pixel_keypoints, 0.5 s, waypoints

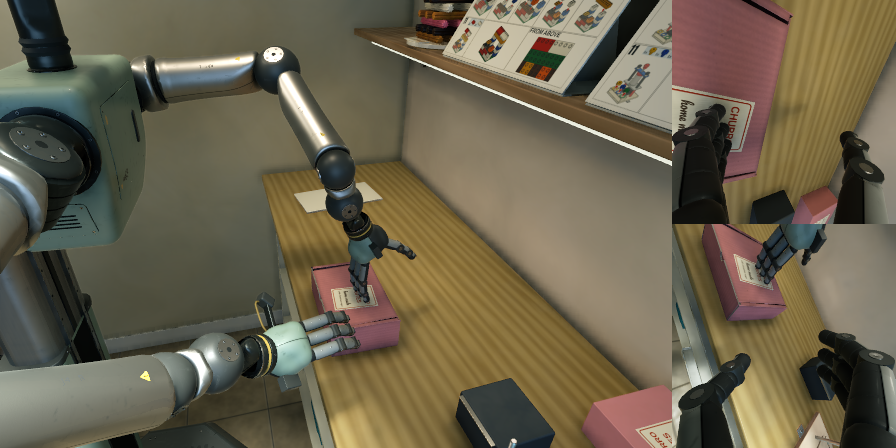R -14 208 741, 63 11 77, 68 -56 -47, 78, tips 0 -49 145, 23 47 147, 0 47 147, -23 47 147. L 115 115 1003, 42 68 60, 81 -58 8, 126, tips 0 76 145, 23 -73 147, 0 -72 148, -23 -71 148. Base. Camera 730, 0 -86 -50

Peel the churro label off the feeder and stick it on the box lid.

R441688500472694501512656498t500500500i500500500m500500500r500500500 L505527494550550494503603496t500500500i500498499m500496499r500495498 B500501500
